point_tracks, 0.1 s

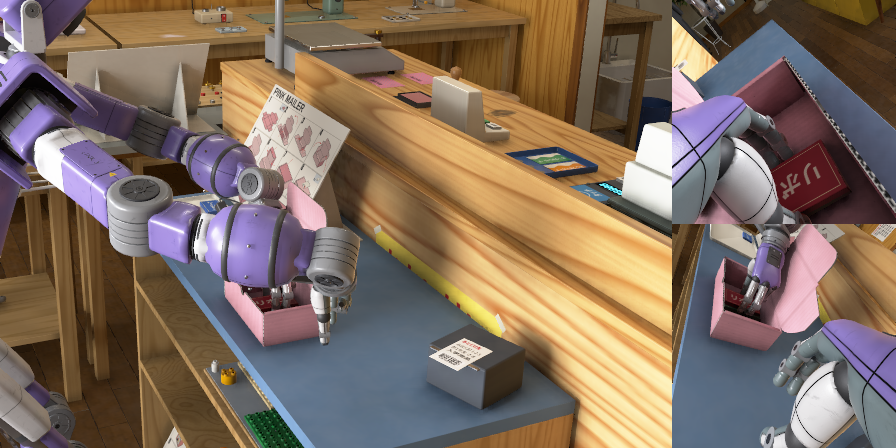R -16 163 1581, -2 87 50, 6 -50 87, 40, tips 15 20 124, 24 74 125, 7 75 125, -10 40 66. L -119 145 1892, -2 93 37, -41 -35 84, 51, tips 14 -11 124, 24 -77 125, 6 -77 124, -10 -43 55. Base. Camera 1670, 3 -93 -37
0: (326.1, 261.5, 1.521)
1: (323.9, 336.6, 1.555)
2: (326.4, 314.5, 1.607)
3: (0.015, 0.020, 0.124)
4: (0.024, 0.074, 0.125)
5: (0.007, 0.075, 0.125)
6: (-0.010, 0.040, 0.066)
10: (272.3, 240.9, 1.847)
11: (265.7, 291.5, 1.922)
12: (279.2, 306.9, 1.862)
13: (0.014, -0.011, 0.124)
14: (0.024, -0.077, 0.125)
15: (0.006, -0.077, 0.124)
16: (-0.010, -0.043, 0.055)
base: (0.000, 0.000, 0.000)

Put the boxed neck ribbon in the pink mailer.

0: (326.2, 261.5, 1.521)
1: (324.0, 336.6, 1.555)
2: (326.5, 314.6, 1.607)
3: (0.015, 0.019, 0.124)
6: (-0.010, 0.041, 0.066)
10: (272.2, 241.7, 1.848)
11: (263.9, 290.2, 1.930)
12: (280.7, 309.6, 1.855)
13: (0.015, -0.004, 0.124)
14: (0.024, -0.086, 0.125)
15: (0.006, -0.091, 0.125)
16: (-0.010, -0.041, 0.061)
